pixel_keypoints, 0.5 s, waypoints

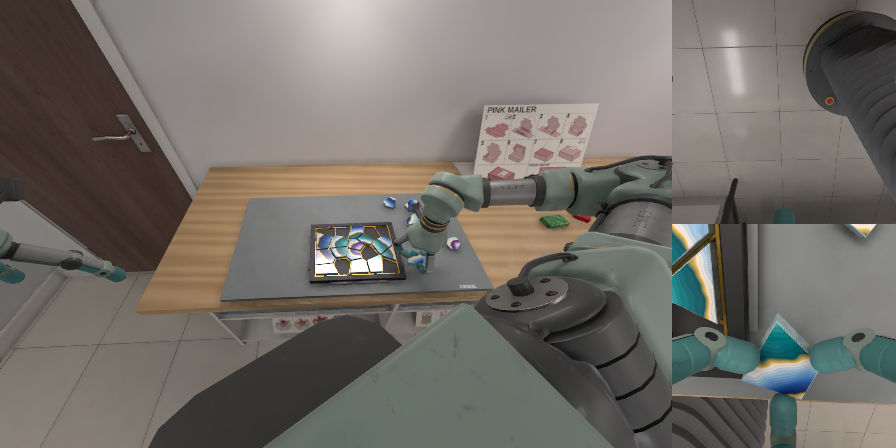R 221 98 654, 0 66 75, 91 30 -27, 35, tips 0 -25 133, 22 13 132, -22 12 133. L -380 102 303, 0 67 74, 86 -38 34, 142, tips 0 82 147, 71 -41 147, -71 -41 147. Base. Head -31 48. Camera 610, 0 -67 -75

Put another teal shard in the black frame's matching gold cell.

R563516506548555496561558515t500505498i492496496m509498496 L110535499 B500500500 E501500
